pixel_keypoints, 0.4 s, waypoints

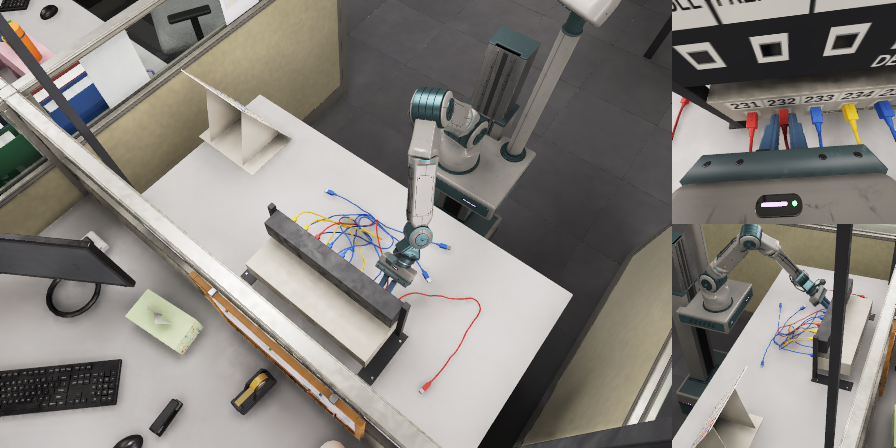R 136 213 1400, -44 83 34, -77 -54 34, 13. Base. Camera 1431, -4 -48 -88

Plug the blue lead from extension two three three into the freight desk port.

R563555500550609498537596502 B500500500
